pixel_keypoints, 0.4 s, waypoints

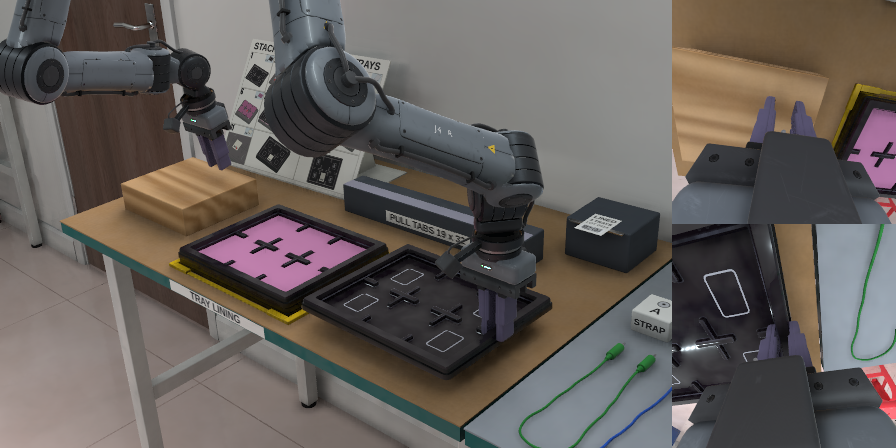R 231 147 1243, 7 90 42, 69 26 -68, 15. L -243 -131 1798, 21 81 54, 71 26 -66, 24. Base. Camera 732, -7 -90 -42

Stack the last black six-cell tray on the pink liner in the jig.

R574480580571582572581587582 L366328500
